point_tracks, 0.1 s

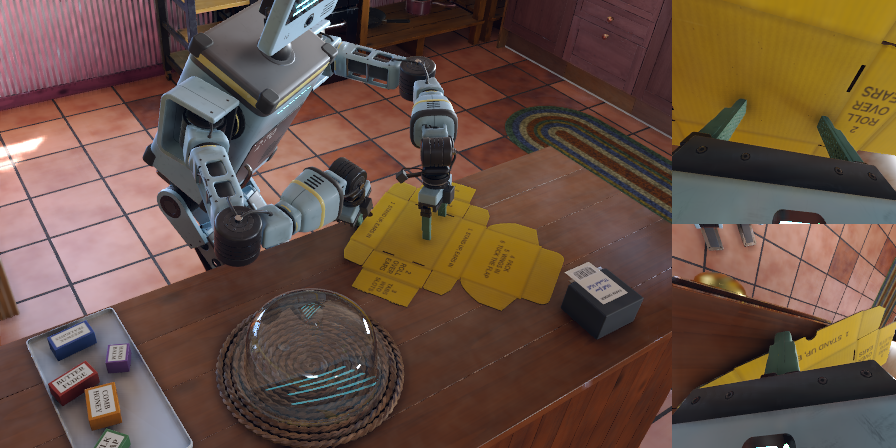R 56 -9 1749, 15 48 87, 41 -83 38, 0. L 252 -2 1757, 7 81 58, 46 -54 71, 100. Base. Camera 1104, 5 -78 -63
0: (350.9, 195.4, 1.645)
1: (355.5, 222.9, 1.746)
2: (358.6, 216.4, 1.753)
10: (434.4, 182.3, 1.687)
11: (441.9, 209.7, 1.799)
12: (425.1, 235.1, 1.714)
base: (0.000, 0.000, 0.000)

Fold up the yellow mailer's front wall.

0: (349.9, 198.4, 1.638)
1: (359.3, 223.8, 1.739)
2: (361.5, 216.9, 1.746)
10: (433.3, 187.5, 1.697)
11: (439.9, 214.4, 1.810)
12: (423.1, 239.8, 1.725)
